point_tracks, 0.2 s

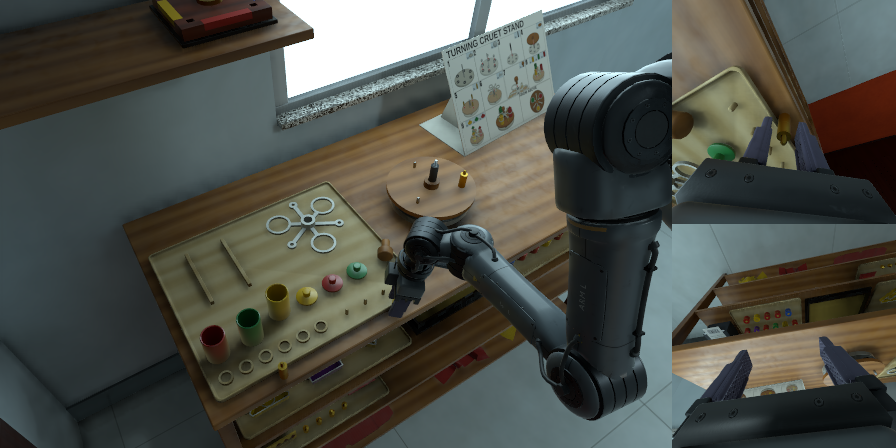R 632 -29 1093, -23 36 91, -84 39 -37, 94. L 128 168 1059, -18 66 73, -8 73 -68, 33. Base. Camera 923, 0 -68 -73
0: (669.2, 186.2, 0.984)
1: (639.8, 199.9, 1.114)
2: (606.8, 219.8, 1.072)
10: (411.8, 268.7, 0.972)
11: (395.5, 313.1, 1.041)
12: (395.5, 292.0, 1.077)
base: (0.000, 0.000, 0.000)

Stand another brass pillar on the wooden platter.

10: (411.8, 268.7, 0.972)
11: (395.5, 306.9, 1.051)
12: (395.6, 297.9, 1.067)
